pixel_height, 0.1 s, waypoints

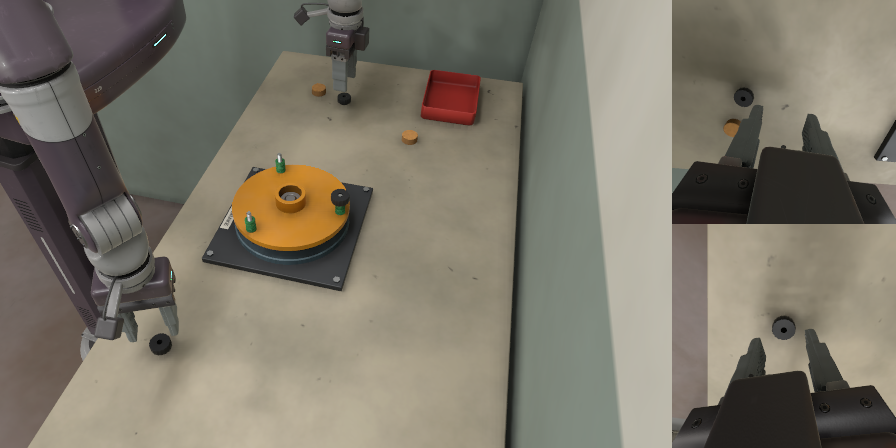R -266 676 436, 0 100 0, 98 1 19, 47. L 18 630 1021, 0 100 0, -33 0 -94, 47. Base. Camera 737, 0 73 69, 100 0 0

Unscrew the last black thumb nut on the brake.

R152325061500499500500 L343089128499528500500 B500500500
